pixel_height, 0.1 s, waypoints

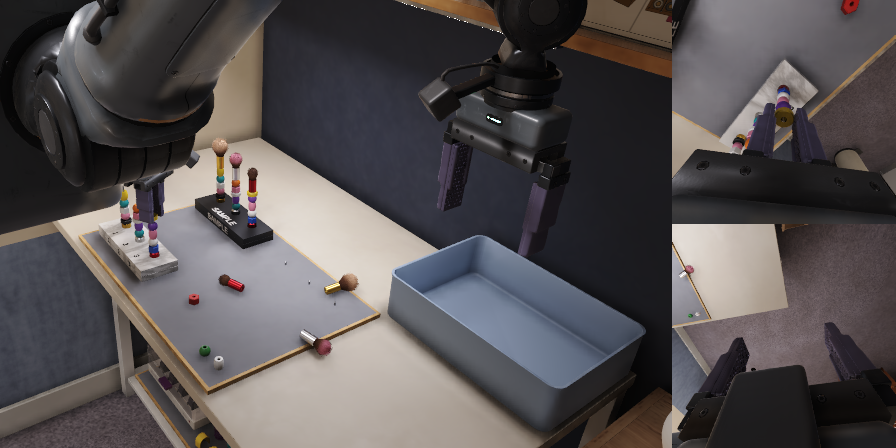R 176 306 573, 0 100 0, 63 0 -78, 94. L -318 655 1153, 0 100 0, -37 0 -93, 23. Base. Camera 792, 4 49 87, 100 -7 0

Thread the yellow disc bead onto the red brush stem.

R489217485 L151214130500500500515 B500499500
